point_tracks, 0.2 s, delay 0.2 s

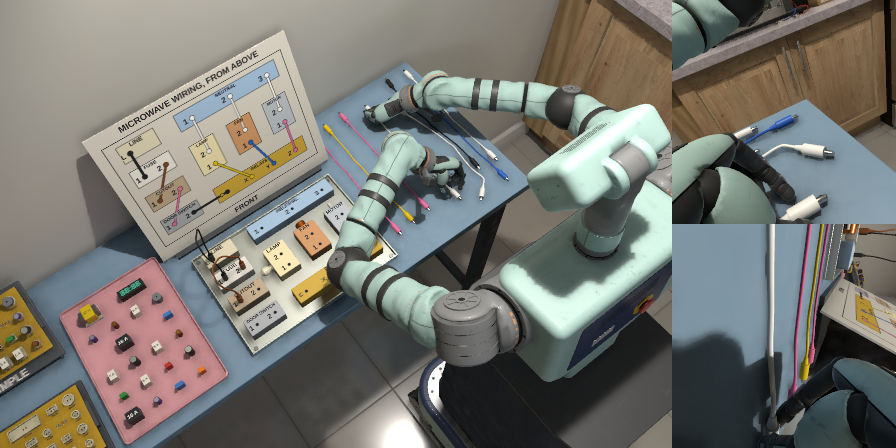R 90 -286 1601, -41 -23 88, -81 54 -24, 0, tips 12 31 104, 14 49 106, 6 36 60. L 276 -79 1475, 31 72 62, -79 56 -25, 11, tips 13 -23 105, 12 -56 105, 5 -37 62. Base. Camera 1289, -6 -47 -88
0: (394.2, 113.5, 1.495)
1: (373.8, 108.0, 1.604)
2: (367.5, 111.9, 1.599)
3: (0.012, 0.031, 0.104)
4: (0.014, 0.049, 0.106)
5: (0.006, 0.036, 0.060)
10: (442.8, 148.2, 1.400)
11: (448.4, 192.6, 1.471)
12: (458.3, 185.4, 1.479)
13: (0.013, -0.023, 0.105)
14: (0.012, -0.056, 0.105)
15: (0.005, -0.037, 0.062)
base: (0.000, 0.000, 0.000)

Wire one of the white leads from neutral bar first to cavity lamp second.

0: (394.5, 114.0, 1.498)
1: (374.3, 108.6, 1.607)
2: (368.1, 112.6, 1.602)
3: (0.014, 0.046, 0.099)
4: (0.017, 0.031, 0.099)
5: (0.006, 0.036, 0.056)
10: (442.6, 148.7, 1.402)
11: (448.0, 193.3, 1.472)
12: (458.4, 185.6, 1.480)
13: (0.013, -0.021, 0.105)
14: (0.013, -0.056, 0.105)
